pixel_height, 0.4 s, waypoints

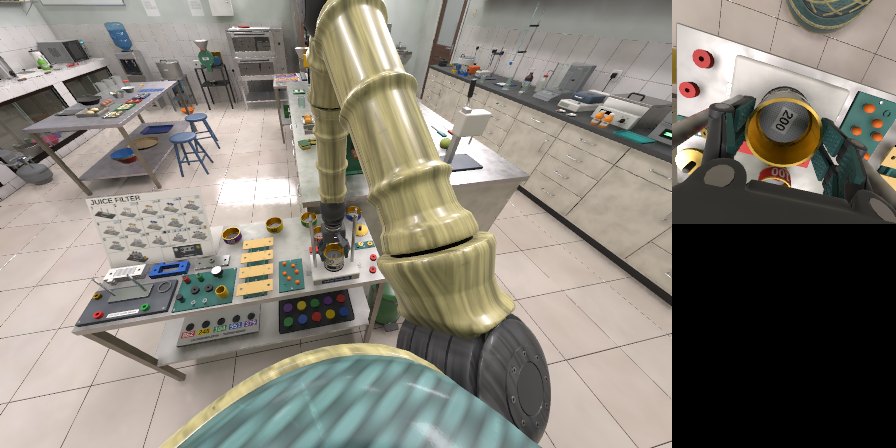R -9 692 553, 1 100 -1, -98 1 -19, 79. Base. Head -41 44. Camera 802, 0 69 72, 100 0 0

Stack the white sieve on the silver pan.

R333253107500500500490 B500500500
